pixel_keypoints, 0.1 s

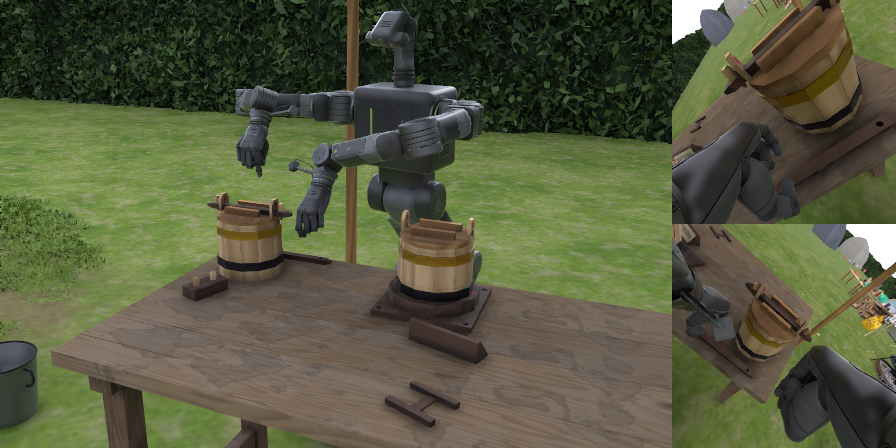R -225 -150 1851, 3 94 33, -30 32 -90, 0, tips 22 44 80, 18 48 125, 6 44 75, -10 40 66, -22 39 60. L -74 33 1744, 1 94 33, 41 -31 86, 21, tips 16 -22 106, 17 -72 108, 6 -44 74, -10 -40 66, -21 -39 60. Base. Camera 638, 0 -95 -31

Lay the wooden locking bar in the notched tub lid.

R419359502422418501419421501t500500500i500500500m500500500r500500501l500500500 L467465509472522510464531507t500500500i500500500m500500501r500500500l501500500 B500500500
